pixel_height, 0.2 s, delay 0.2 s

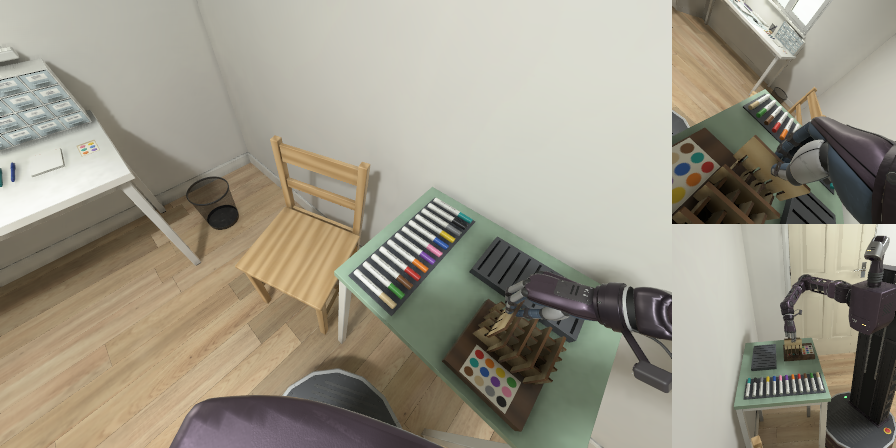R 327 442 145, -5 100 5, -73 -8 68, 0, tips 13 34 105, 20 46 105, 6 45 106, -8 36 47, -19 35 43. Base. Camera 570, 0 79 61, 100 0 0

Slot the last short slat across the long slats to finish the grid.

R512311116500499500500t502515494i499495498m499493497r500500500l500500500 B500500500
